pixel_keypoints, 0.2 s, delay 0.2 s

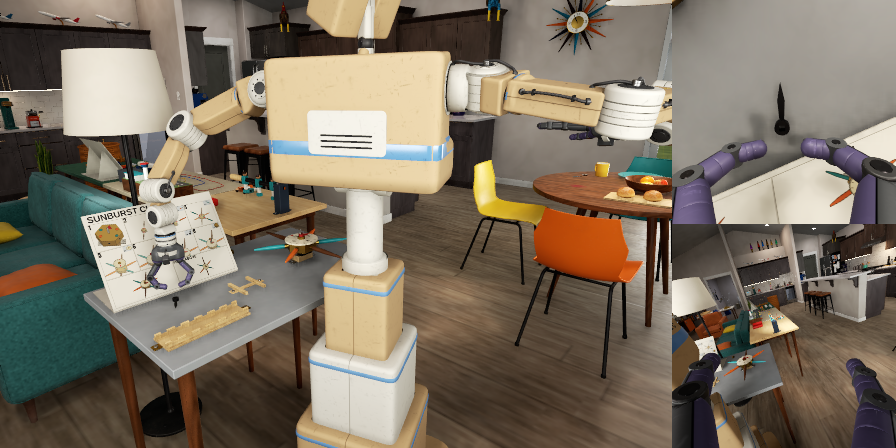R 579 -239 1153, -55 -11 83, 83 8 56, 126, tips 0 -74 146, 0 74 147. L -497 196 1360, 2 95 31, -95 12 -30, 30, tips 0 24 130, 0 -23 131. Base. Camera 637, -2 -95 -31

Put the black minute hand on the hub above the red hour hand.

R770356500 L332541500327598499348593501t500500500i500500500 B500500500
